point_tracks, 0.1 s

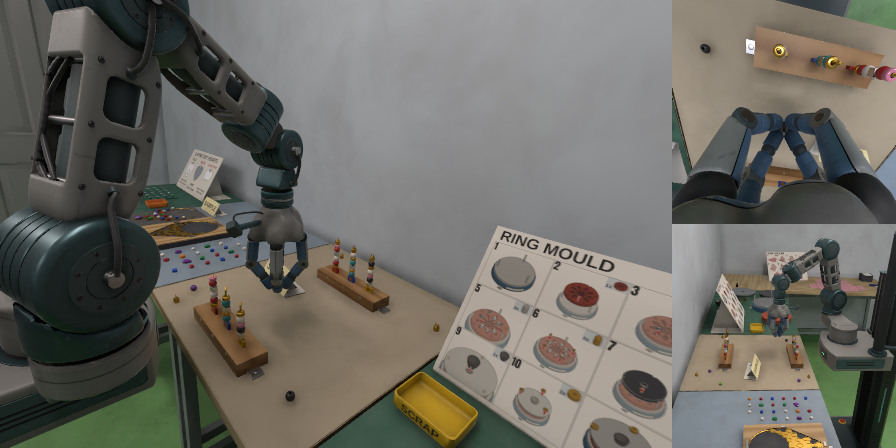R -117 114 654, -5 95 32, -11 -32 94, 11, tips 0 -15 157, 15 0 158, 0 14 157, -14 0 158. Base. Camera 442, 7 -95 -31
0: (276.6, 223.4, 0.616)
1: (276.5, 283.5, 0.640)
2: (277.4, 276.1, 0.669)
3: (0.000, -0.015, 0.157)
4: (0.015, 0.000, 0.158)
5: (0.000, 0.014, 0.157)
6: (-0.014, 0.000, 0.158)
base: (0.000, 0.000, 0.000)

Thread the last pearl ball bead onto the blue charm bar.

0: (249.1, 216.2, 0.599)
1: (248.9, 277.1, 0.626)
2: (251.1, 272.4, 0.645)
3: (0.000, -0.013, 0.156)
4: (0.008, 0.000, 0.154)
5: (0.000, 0.009, 0.154)
6: (-0.007, 0.000, 0.154)
